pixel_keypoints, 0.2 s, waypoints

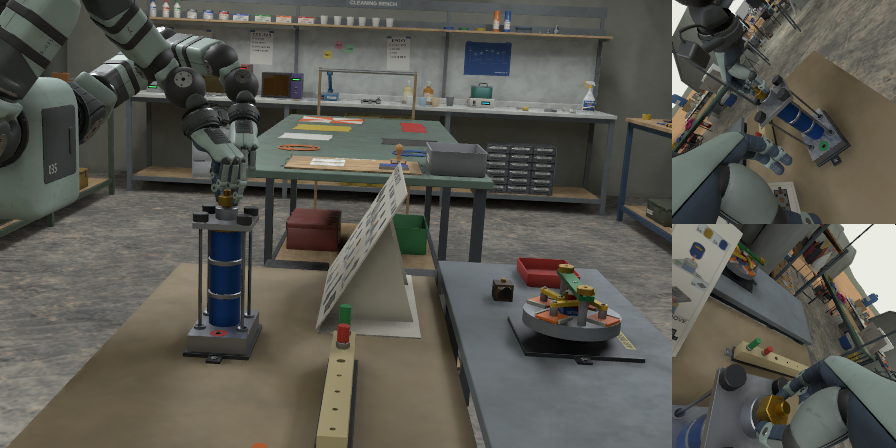R -183 -45 1342, -4 98 20, 75 16 -64, 15, tips 13 21 104, 12 59 105, 5 38 53, -8 35 47. L -191 -86 1558, -4 98 21, -21 -22 95, 52, tips 12 -7 105, 20 -71 105, 5 -71 105, -9 -34 55. Base. Camera 502, 4 -98 -21

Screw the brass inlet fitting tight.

R391352499378457494402460504t499492500i500506500m500499503r500499502 L402341499399427501403437497t500500500i500499500m500499500r500500500 B500500500
